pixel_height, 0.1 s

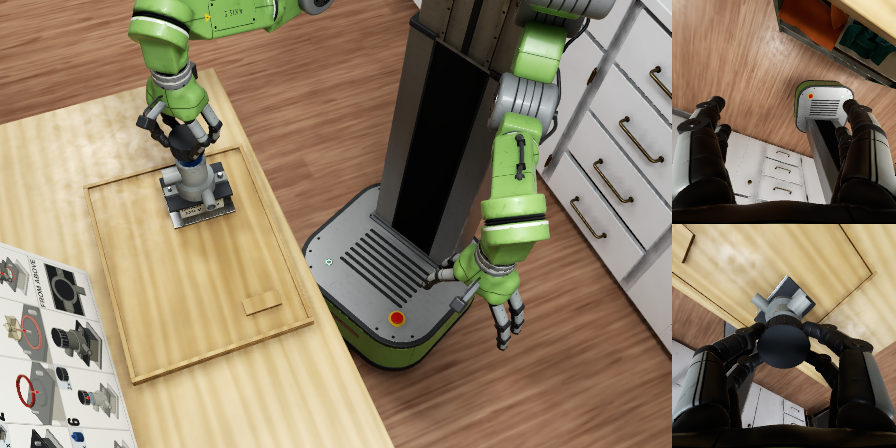R -206 913 738, 0 100 0, -91 0 42, 38, tips 19 -27 146, 18 27 146, -18 28 146, -18 -28 146. L 267 967 467, 0 100 0, -74 0 68, 126, tips 18 74 147, 18 -74 147, -18 -74 147, -18 74 147. Base. Camera 1114, 5 84 53, 100 -5 0

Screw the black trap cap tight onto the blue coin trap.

R185141196500497500485t499524491i501465486m501463484r501537484 L470304147500500500500 B500500500
